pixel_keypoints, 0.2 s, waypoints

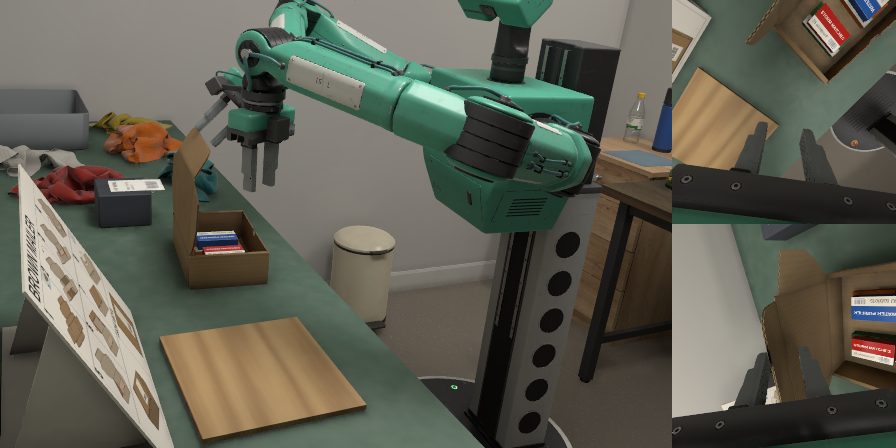R -241 -174 1324, -72 69 0, 61 63 49, 32. L -126 -71 1140, -9 93 37, 59 -25 77, 36. Base. Camera 1395, 8 -93 -35

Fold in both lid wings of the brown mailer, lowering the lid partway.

R410271521364336526386358525 L413325496421427498394436503 B500500500
